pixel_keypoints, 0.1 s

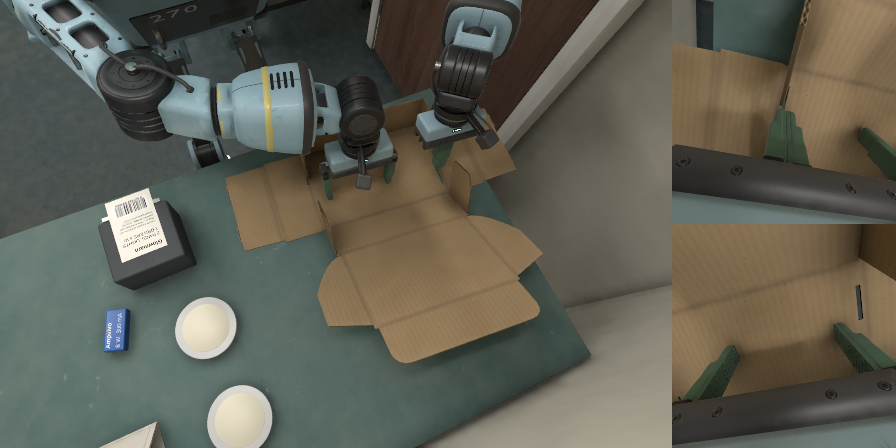R 44 -78 792, 4 47 88, -96 28 -10, 110. L 205 -126 801, 3 53 85, -95 28 -14, 0. Base. Camera 738, 5 -33 -94

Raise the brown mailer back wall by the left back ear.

R522385509553429508489456508 L616335494593407493613399497 B500500500
